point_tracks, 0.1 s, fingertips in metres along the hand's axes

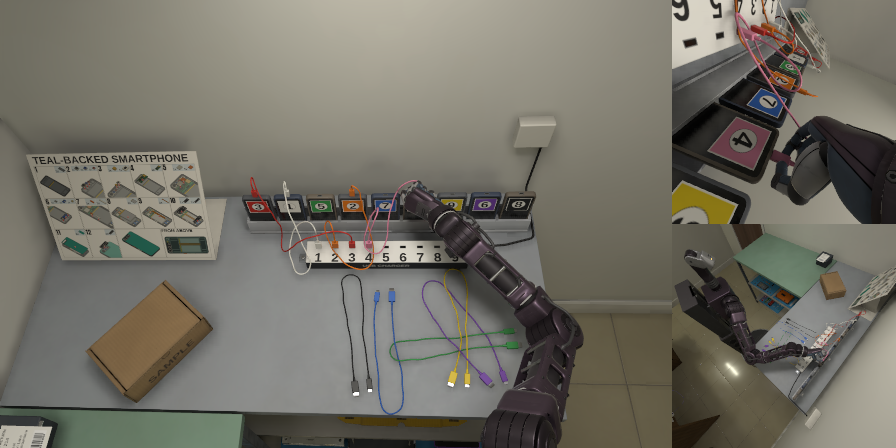R 198 -83 1291, 18 -61 77, -98 -18 9, 1, tips 15 31 90, 15 50 91, 6 38 53, -9 36 47, -19 35 43. Base. Camera 1240, -8 -52 -85
0: (415.9, 218.6, 1.198)
1: (423.5, 188.4, 1.290)
2: (414.7, 186.9, 1.292)
3 thumb: (0.015, 0.031, 0.090)
4 index: (0.015, 0.050, 0.091)
5 middle: (0.006, 0.038, 0.053)
6 ring: (-0.009, 0.036, 0.047)
7 little: (-0.019, 0.035, 0.043)
base: (0.000, 0.000, 0.000)

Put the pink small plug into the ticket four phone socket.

0: (415.4, 218.5, 1.200)
1: (423.9, 188.6, 1.292)
2: (413.5, 186.8, 1.294)
3 thumb: (0.015, 0.028, 0.090)
4 index: (0.014, 0.054, 0.091)
5 middle: (0.006, 0.038, 0.052)
